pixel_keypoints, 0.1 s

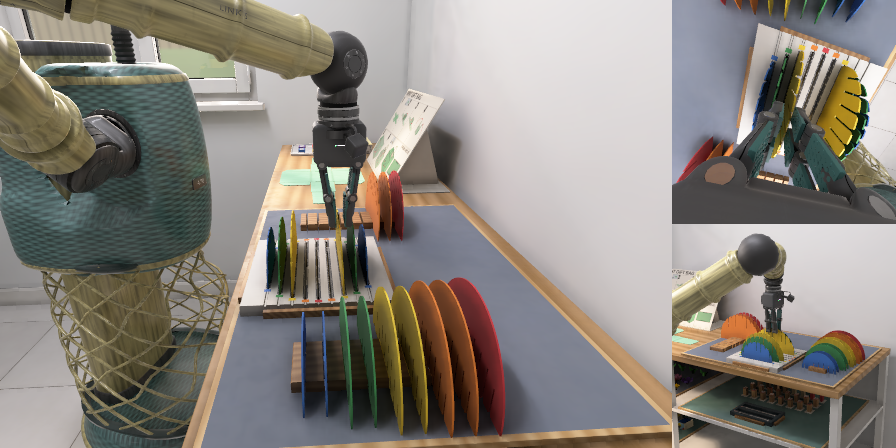R 6 -20 669, 1 92 38, -100 3 -5, 13. Camera 364, -1 -93 -38

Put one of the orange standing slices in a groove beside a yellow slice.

R502367496
